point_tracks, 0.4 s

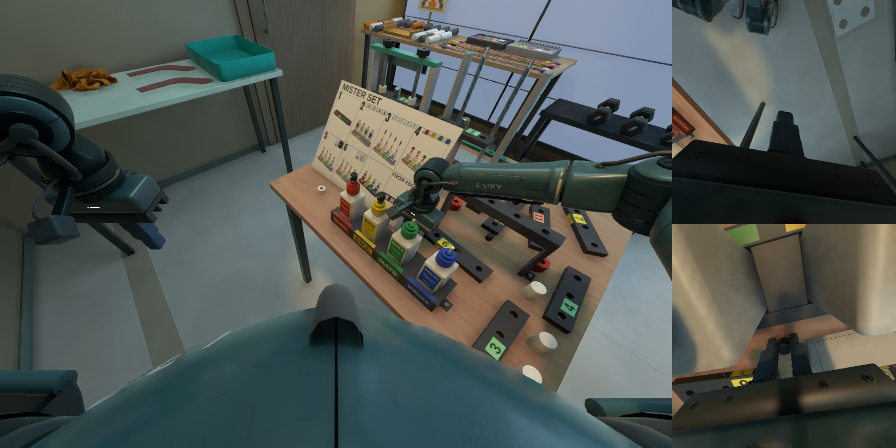R 201 31 651, -1 64 77, -65 -59 48, 17. L -303 28 387, 0 64 77, -100 0 0, 0. Base. Head 0 50. Camera 547, 0 -64 -77
0: (419.4, 204.0, 0.558)
1: (412.2, 238.1, 0.642)
2: (401.7, 230.0, 0.659)
10: (96.9, 184.9, 0.295)
11: (147.5, 239.8, 0.387)
12: (159.5, 239.8, 0.387)
base: (0.000, 0.000, 0.000)
head: (0.001, 0.873)

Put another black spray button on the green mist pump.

0: (430.7, 176.5, 0.494)
1: (418.4, 216.4, 0.582)
2: (411.9, 211.8, 0.591)
10: (96.8, 184.9, 0.295)
11: (147.5, 239.8, 0.387)
12: (159.6, 239.8, 0.387)
head: (0.001, 0.872)
